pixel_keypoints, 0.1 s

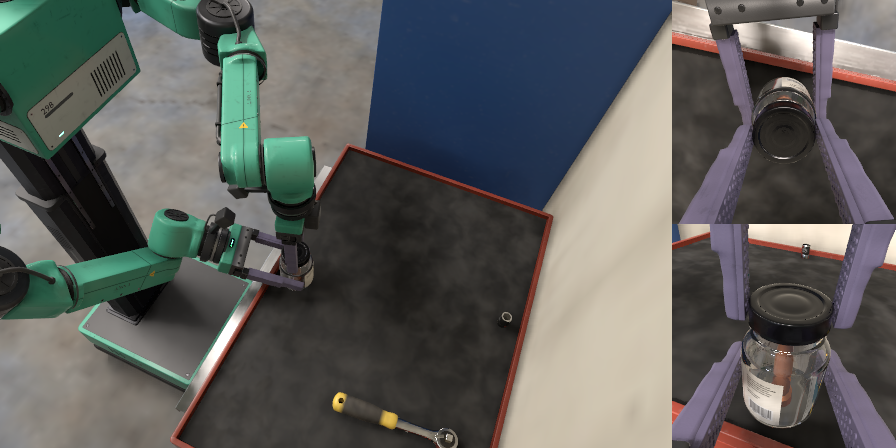R -66 79 888, 93 29 22, -12 82 -56, 59. L -69 47 842, -4 56 83, 12 -82 56, 50. Camera 818, 3 -56 -83

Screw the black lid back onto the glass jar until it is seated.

R398536500466539497460589503 L456480504470522497448559509
